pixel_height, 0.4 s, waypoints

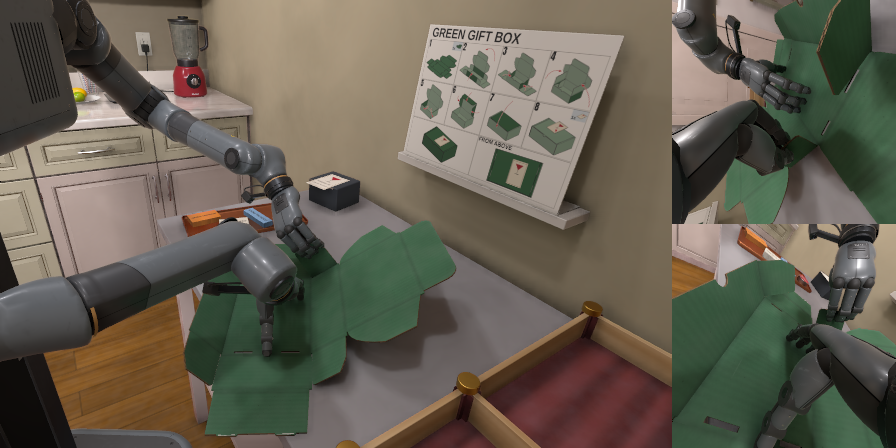R -90 523 623, 3 100 4, 7 -5 100, 96, tips 16 -35 110, 31 119 115, 6 121 116, -19 120 113. L -38 456 783, 63 78 -1, 2 0 100, 0, tips 16 -38 123, 24 -52 124, 6 -51 124, -13 -48 121. Base. Camera 529, 2 45 89, 100 -4 0

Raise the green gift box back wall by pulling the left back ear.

R275327000496501502499t502500500i500500500m500491504r500500500 L300253065497495501500t505474488i499515493m500507497r500502499 B500500500
